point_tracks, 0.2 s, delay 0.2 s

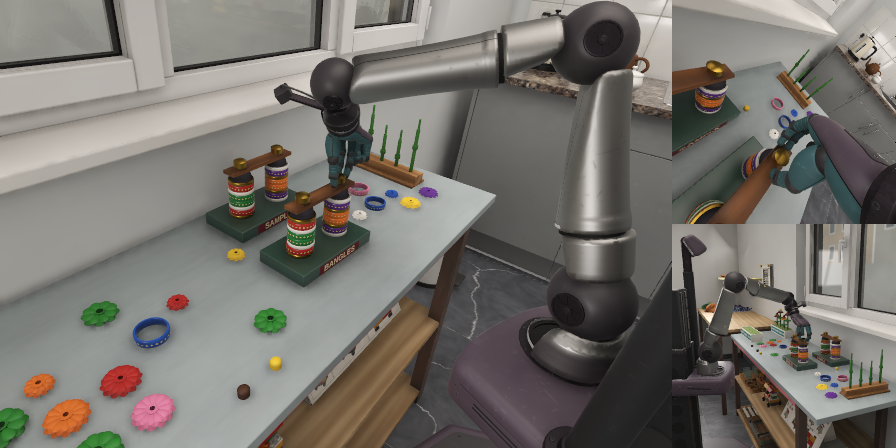R 5 -98 868, -8 85 53, 34 -47 81, 36, tips 15 21 125, 24 72 125, 6 72 125, -10 41 65, -22 39 59. Base. Camera 536, 8 -85 -53
0: (343.3, 116.2, 0.805)
1: (332.9, 179.8, 0.845)
2: (342.2, 169.2, 0.891)
3: (0.015, 0.021, 0.125)
4: (0.024, 0.072, 0.125)
5: (0.006, 0.072, 0.125)
6: (-0.010, 0.041, 0.065)
7: (-0.022, 0.039, 0.059)
base: (0.000, 0.000, 0.000)

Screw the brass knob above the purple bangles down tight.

0: (343.2, 115.9, 0.804)
1: (345.4, 180.0, 0.847)
2: (331.0, 168.6, 0.887)
6: (-0.010, 0.041, 0.066)
